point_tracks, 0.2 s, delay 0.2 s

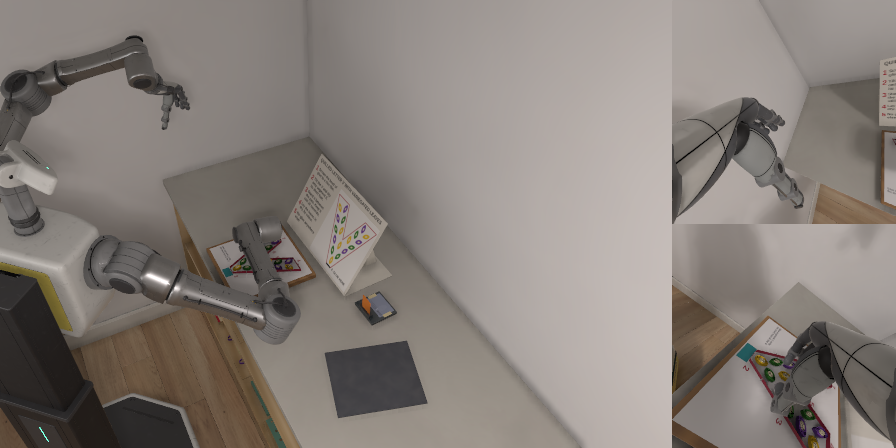R -288 115 2021, -5 76 65, -54 -57 62, 19, tips 16 26 122, 18 75 123, 7 47 77, -11 44 71. L -503 -340 1909, -2 73 68, -29 65 -71, 104, tips 9 10 133, 25 -112 135, 6 -113 135, -11 -113 131. Base. Camera 1547, 1 -73 -68
0: (247.1, 230.5, 1.944)
1: (251.1, 261.2, 2.009)
2: (246.0, 254.2, 2.033)
3: (0.016, 0.026, 0.122)
4: (0.018, 0.075, 0.123)
5: (0.007, 0.047, 0.077)
6: (-0.011, 0.044, 0.071)
10: (168.4, 80.7, 1.827)
11: (165.3, 125.3, 1.865)
12: (184.1, 104.8, 1.952)
13: (0.009, 0.010, 0.133)
14: (0.025, -0.112, 0.135)
15: (0.006, -0.113, 0.135)
16: (-0.011, -0.113, 0.131)
base: (0.000, 0.000, 0.000)

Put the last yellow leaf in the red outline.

0: (267.5, 225.1, 1.894)
1: (271.3, 256.6, 1.960)
2: (265.8, 249.3, 1.985)
4: (0.018, 0.074, 0.123)
5: (0.007, 0.047, 0.080)
10: (168.3, 80.6, 1.827)
11: (165.3, 125.2, 1.865)
12: (184.0, 104.7, 1.952)
